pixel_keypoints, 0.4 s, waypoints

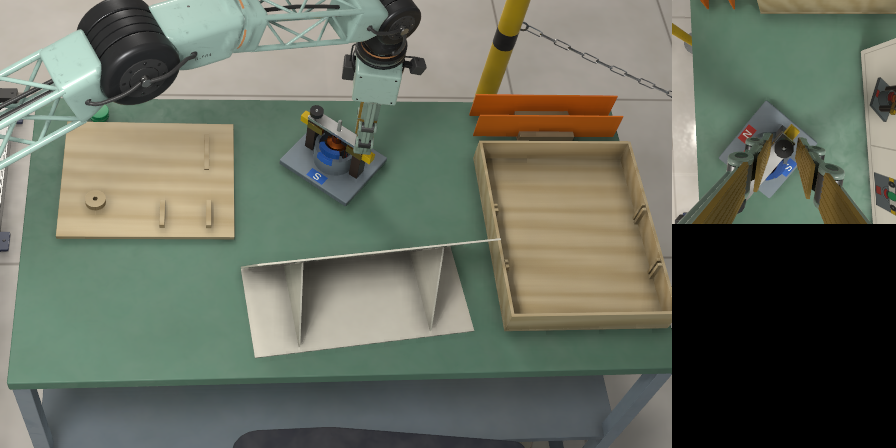R 55 -174 2040, -10 55 83, -6 83 -55, 37. Base. Camera 1740, 10 -54 -83

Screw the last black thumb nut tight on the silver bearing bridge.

R535306500528356497526377503 B500500500
